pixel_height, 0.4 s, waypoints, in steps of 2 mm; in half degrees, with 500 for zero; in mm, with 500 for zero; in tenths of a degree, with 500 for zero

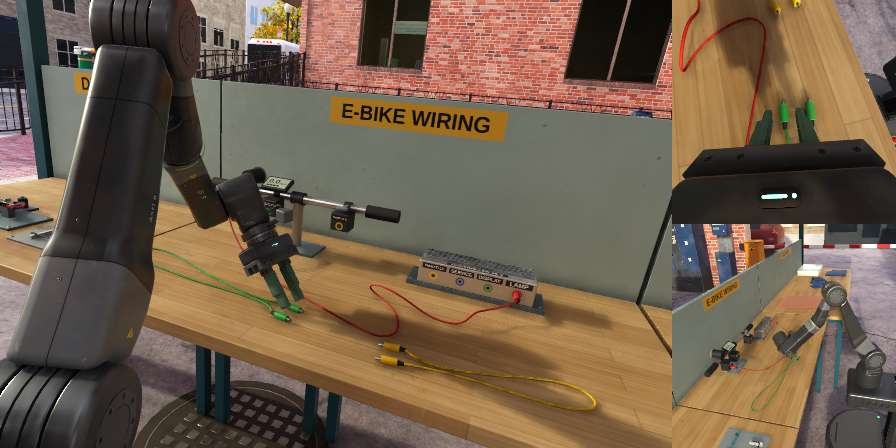R -55 384 728, 51 80 -32, -53 0 -85, 32. Base. Camera 1208, 3 30 96, 100 -9 0

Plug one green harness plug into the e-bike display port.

R291302408 B500500500
